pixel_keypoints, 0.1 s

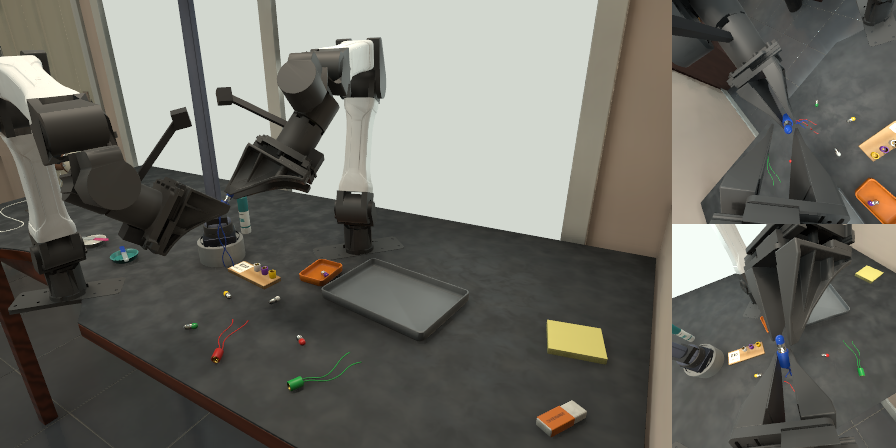R -175 -27 680, 68 35 65, 61 24 -76, 13. L -154 -53 682, -51 85 -13, 2 16 99, 27. Camera 444, -5 -92 -38

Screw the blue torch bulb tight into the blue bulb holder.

R309422499381469493388474505 L439349501401451492396443514
